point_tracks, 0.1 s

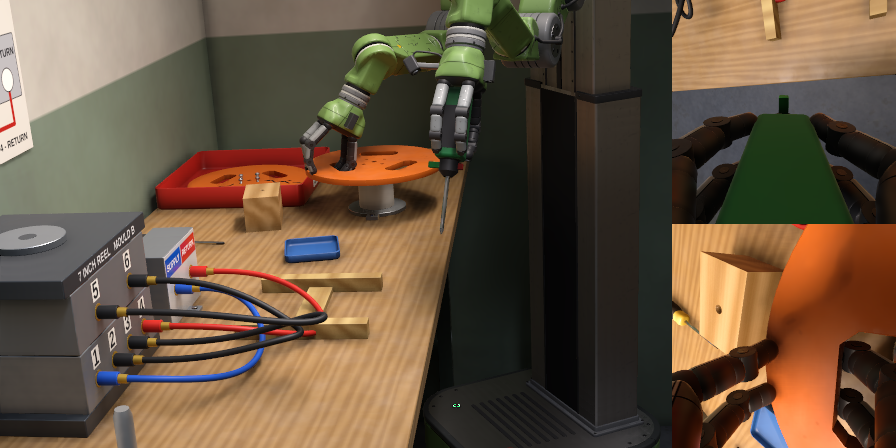R -39 -107 2084, -46 89 8, 82 39 42, 24, tips 19 -11 143, 18 28 144, -18 29 144, -18 -14 143. L 174 -113 1547, -13 99 -9, 30 12 95, 35, tips 19 25 146, 18 -26 146, -18 -25 146, -18 24 146. Base. Camera 617, -7 -95 -30
0: (343.1, 116.0, 2.075)
1: (306.7, 165.2, 2.075)
2: (324.8, 174.0, 2.093)
3: (0.019, -0.011, 0.143)
4: (0.018, 0.028, 0.144)
5: (-0.018, 0.029, 0.144)
6: (-0.018, -0.014, 0.143)
10: (461.4, 68.4, 1.557)
11: (455.6, 150.5, 1.572)
12: (448.3, 143.6, 1.521)
13: (0.019, 0.025, 0.146)
14: (0.018, -0.026, 0.146)
15: (-0.018, -0.025, 0.146)
16: (-0.018, 0.024, 0.146)
base: (0.000, 0.000, 0.000)

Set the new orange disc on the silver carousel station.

0: (341.4, 113.9, 2.073)
1: (310.0, 165.8, 2.078)
2: (322.0, 171.2, 2.090)
3: (0.019, 0.016, 0.126)
4: (0.018, -0.015, 0.125)
5: (-0.018, -0.015, 0.124)
6: (-0.018, 0.028, 0.112)
10: (461.7, 67.6, 1.557)
11: (454.9, 148.9, 1.565)
12: (449.5, 143.8, 1.527)
13: (0.018, -0.011, 0.128)
14: (0.018, 0.023, 0.117)
15: (-0.018, 0.023, 0.117)
16: (-0.018, -0.023, 0.117)
